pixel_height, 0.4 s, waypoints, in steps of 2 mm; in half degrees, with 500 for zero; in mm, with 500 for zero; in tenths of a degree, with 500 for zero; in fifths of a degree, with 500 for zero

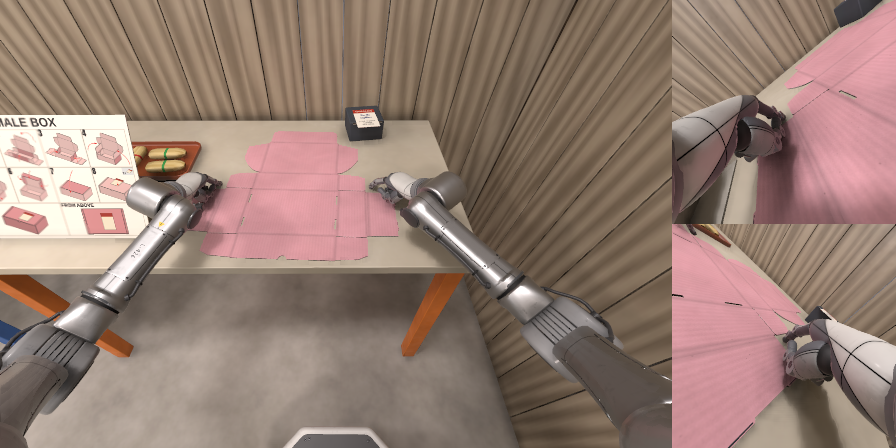R 152 620 621, -13 96 24, -45 -28 85, 0, tips 27 86 102, 31 119 131, 6 44 70, -11 41 64. L -373 618 626, 2 96 28, -7 28 -96, 0, tips 27 -85 103, 30 -116 133, 5 -44 70, -11 -40 63. Base. Head 0 49. Camera 1390, 0 75 66, 100 0 0

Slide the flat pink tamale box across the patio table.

R384207383501500499500t500500500i500500500m500500499r500500500 L213205384499500500500t500500500i502497496m501501501r500500500 B500500500
